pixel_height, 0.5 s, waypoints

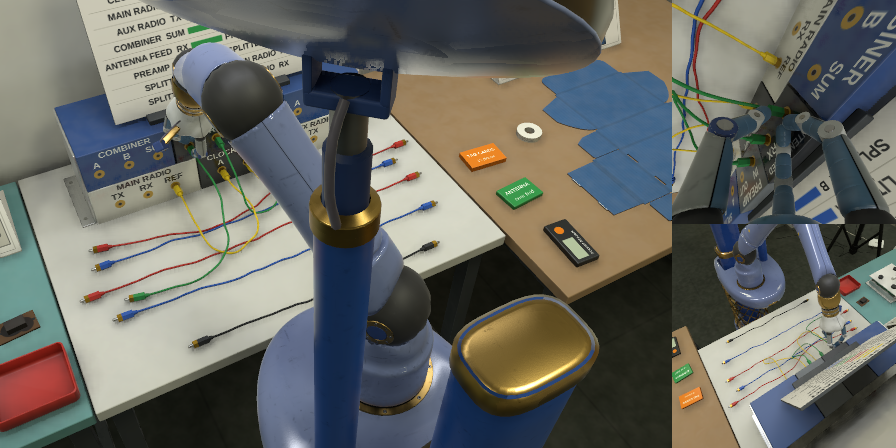R -267 868 1032, -21 90 39, -44 -44 78, 11, tips 0 -26 150, 7 3 144, -6 2 144. Base. Camera 1024, 1 73 68, 100 -2 0

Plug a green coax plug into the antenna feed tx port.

R190138174501493500510t500506497i510507503m488507503 B500500500
